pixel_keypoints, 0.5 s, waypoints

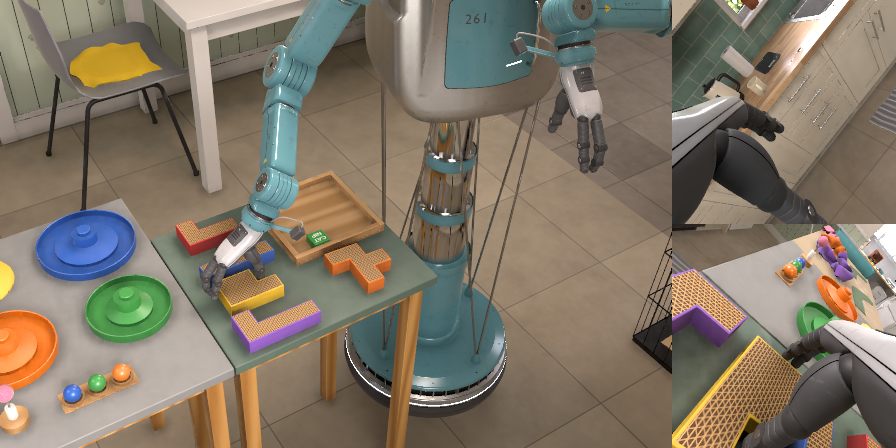R -201 121 1688, -2 75 66, -86 33 -40, 92, tips 15 -6 124, 21 100 126, 4 100 125. L 398 -133 1413, -1 75 66, -31 -63 71, 96, tips 15 12 123, 21 -106 124, 4 -106 125. Base. Camera 1237, 1 -75 -66

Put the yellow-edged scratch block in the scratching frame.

R397522500418576496383598504t500513501i500491500m500491500 B500500500
